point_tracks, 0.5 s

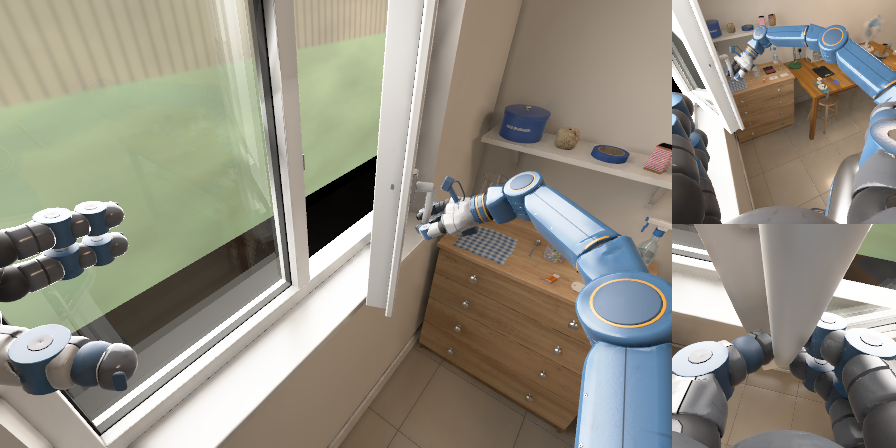R 204 0 796, -72 24 65, 48 -51 71, 8, tips 0 -17 114, 16 13 114, -16 15 115. L -167 43 244, 86 -11 49, 48 52 -71, 115, tips 0 72 116, 15 -71 117, -15 -71 117. Camera 1789, 0 -81 -58
0: (476.6, 209.0, 0.717)
1: (423.0, 226.3, 0.786)
2: (426.6, 219.9, 0.806)
3: (0.000, -0.017, 0.114)
4: (0.016, 0.013, 0.114)
5: (-0.016, 0.015, 0.115)
10: (-175.0, 330.7, 0.185)
11: (95.4, 362.2, 0.196)
12: (97.4, 233.3, 0.292)
13: (0.000, 0.072, 0.116)
14: (0.015, -0.071, 0.117)
15: (-0.015, -0.071, 0.117)

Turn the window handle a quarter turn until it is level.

0: (476.7, 203.9, 0.733)
1: (425.1, 215.2, 0.813)
2: (427.9, 209.7, 0.824)
3: (0.000, 0.001, 0.101)
4: (0.015, 0.002, 0.107)
5: (-0.015, 0.002, 0.107)
10: (-175.6, 331.2, 0.185)
11: (95.3, 362.7, 0.196)
12: (97.3, 233.4, 0.292)
